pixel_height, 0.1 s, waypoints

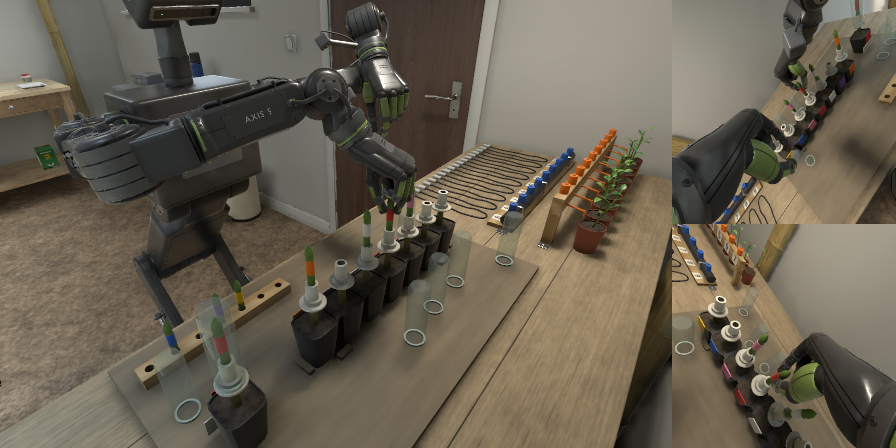R 87 309 572, 4 100 0, 98 -3 -21, 2, tips 15 33 125, 16 57 126, 7 44 67, -10 41 60, -22 41 54. L 84 234 779, 0 100 0, -39 0 92, 13, tips 15 -27 124, 15 -67 126, 6 -44 74, -10 -40 66, -21 -39 59. Base. Camera 520, -2 51 86, 100 3 0

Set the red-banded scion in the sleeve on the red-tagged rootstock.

R390204214500500500498t500501500i500499500m500500500r500500500l500499500 L378129287501501499499t500500500i500500500m500500500r500500500l500500499 B501500500
